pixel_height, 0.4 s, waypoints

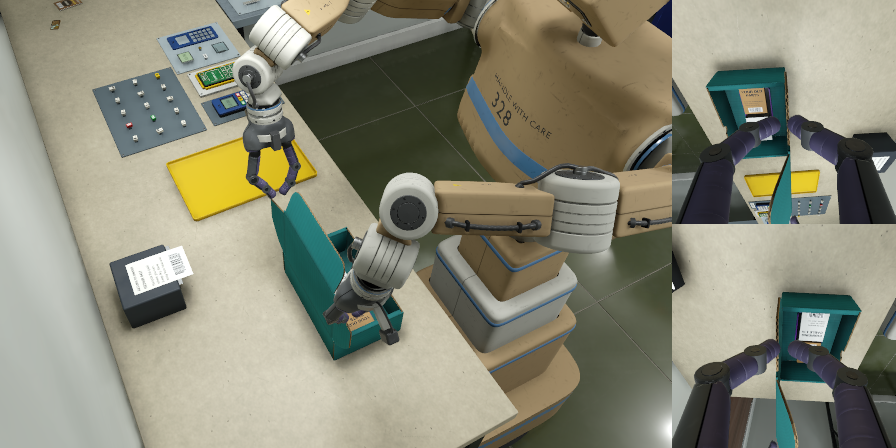R -96 836 757, 9 96 -25, 89 4 45, 6, tips 0 -12 146, 0 11 147. L 37 834 491, -15 97 21, -89 -4 -45, 6, tips 0 12 146, 0 -11 146. Base. Camera 1053, 1 78 63, 100 -2 0

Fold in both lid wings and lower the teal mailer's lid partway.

R274203176500497501499i500500500 L348330177500501501499t500499499i500500500 B500500500
